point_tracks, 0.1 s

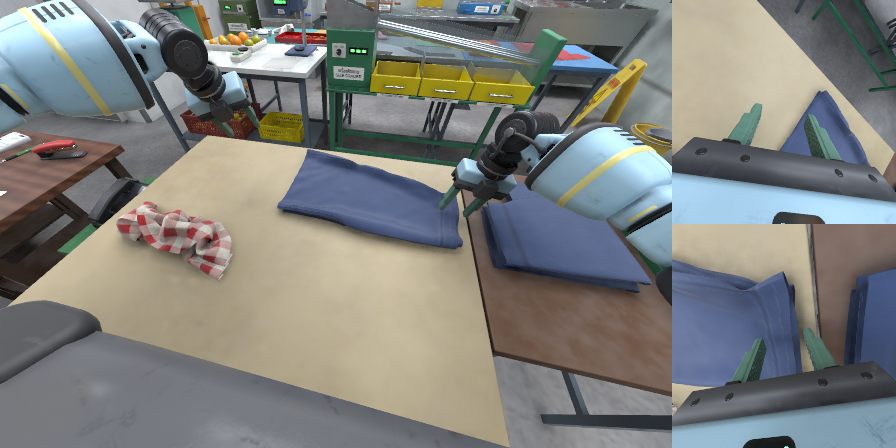R 302 -40 566, -19 60 77, 96 29 2, 54. L -233 -244 558, 10 19 98, 95 -32 -4, 60. Base. Camera 443, 0 -64 -77
0: (489.1, 169.9, 0.473)
1: (440.7, 203.0, 0.565)
2: (468.4, 211.5, 0.566)
10: (210.3, 87.7, 0.441)
11: (256.4, 119.9, 0.557)
12: (226.5, 130.6, 0.560)
base: (0.000, 0.000, 0.000)

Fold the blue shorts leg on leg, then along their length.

0: (489.3, 170.0, 0.472)
1: (440.7, 203.0, 0.565)
2: (468.4, 211.5, 0.566)
10: (210.2, 87.6, 0.441)
11: (256.3, 119.8, 0.556)
12: (226.4, 130.5, 0.559)
base: (0.000, 0.000, -0.001)
